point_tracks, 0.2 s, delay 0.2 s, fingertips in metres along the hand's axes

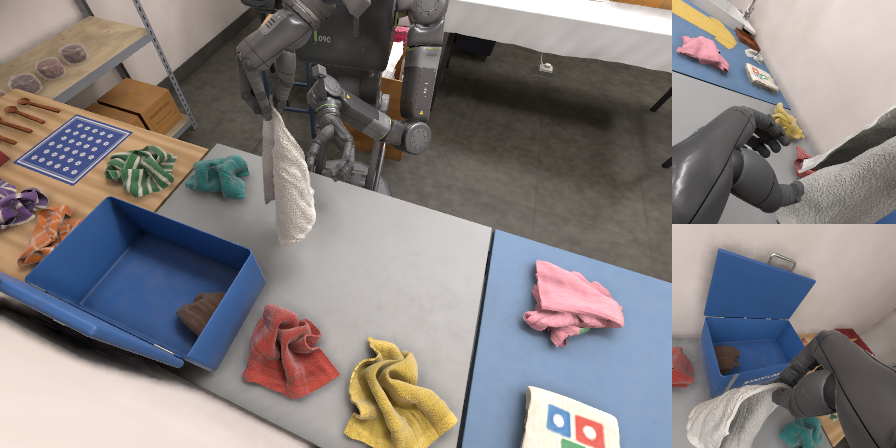R -106 -181 504, -10 69 71, -90 24 -36, 0, tips 12 37 125, 17 51 126, 4 51 125, -12 47 122, -28 49 109. L -29 -129 706, -46 85 -26, -88 -40 26, 45, tips 15 -17 124, 21 -77 125, 4 -77 125, -12 -77 122, -28 -80 109. Base. Camera 1514, 0 -54 -84
0: (264.3, 25.5, 0.419)
1: (275.0, 110.0, 0.508)
2: (262.9, 111.4, 0.501)
3 thumb: (0.012, 0.037, 0.125)
4 index: (0.017, 0.051, 0.126)
5 middle: (0.004, 0.051, 0.125)
6 ring: (-0.012, 0.047, 0.122)
7 little: (-0.028, 0.049, 0.109)
10: (346.0, 124.9, 0.738)
11: (309.6, 160.6, 0.715)
12: (334.7, 170.8, 0.698)
13 thumb: (0.015, -0.017, 0.124)
14 index: (0.021, -0.077, 0.125)
15 middle: (0.004, -0.077, 0.125)
16 ring: (-0.012, -0.077, 0.122)
17 little: (-0.028, -0.080, 0.109)
base: (0.000, 0.000, 0.000)

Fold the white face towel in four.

0: (264.3, 25.4, 0.419)
1: (274.9, 110.0, 0.508)
2: (262.8, 111.4, 0.501)
3 thumb: (0.017, 0.063, 0.115)
4 index: (0.019, 0.037, 0.120)
5 middle: (0.005, 0.045, 0.122)
6 ring: (-0.012, 0.048, 0.122)
10: (346.1, 124.9, 0.738)
11: (309.7, 160.7, 0.715)
12: (334.8, 170.8, 0.698)
14 index: (0.021, -0.077, 0.126)
17 little: (-0.028, -0.079, 0.109)
